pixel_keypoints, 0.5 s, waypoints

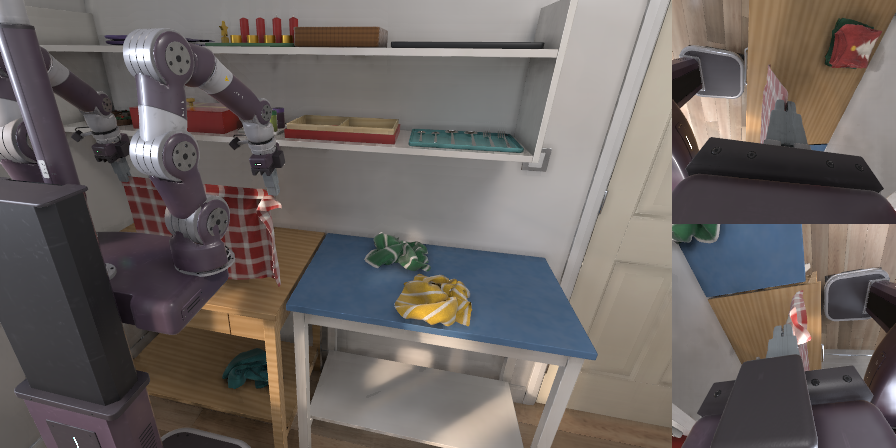R -173 -95 1025, 10 78 61, -22 62 -76, 2. L -642 -144 1125, 1 78 62, 23 -61 76, 3. Base. Camera 1537, 1 -91 -42

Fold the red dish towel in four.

R428389500438446497437450503 L274374501293424504286432498
